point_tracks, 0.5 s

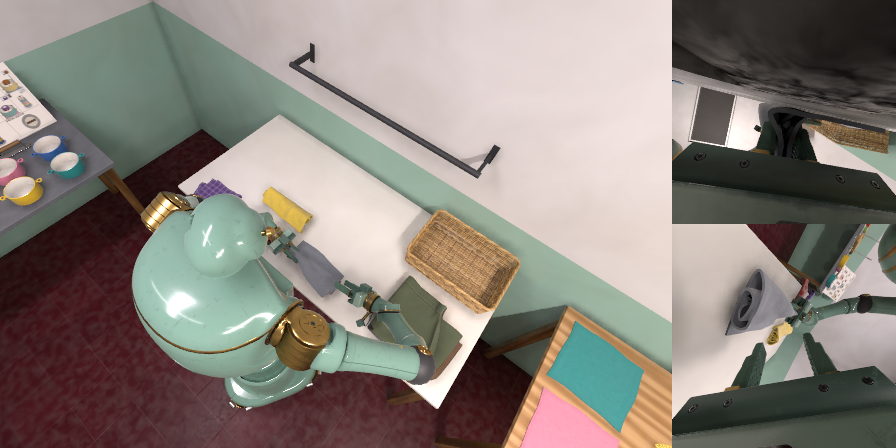R 25 228 1237, -74 -36 57, -60 -6 -80, 53. L -159 143 1379, 69 73 5, 64 -64 43, 18. Base. Camera 1288, 6 -51 -86
0: (367.1, 299.2, 1.168)
1: (347.2, 282.7, 1.266)
2: (336.0, 284.5, 1.208)
10: (277.2, 236.5, 1.372)
11: (300.2, 254.2, 1.387)
12: (294.0, 260.4, 1.370)
base: (0.000, 0.000, 0.000)

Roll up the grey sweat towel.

0: (367.0, 299.2, 1.168)
1: (348.3, 274.2, 1.248)
2: (335.1, 293.2, 1.226)
10: (277.2, 236.6, 1.372)
11: (299.7, 254.8, 1.386)
12: (294.5, 260.0, 1.372)
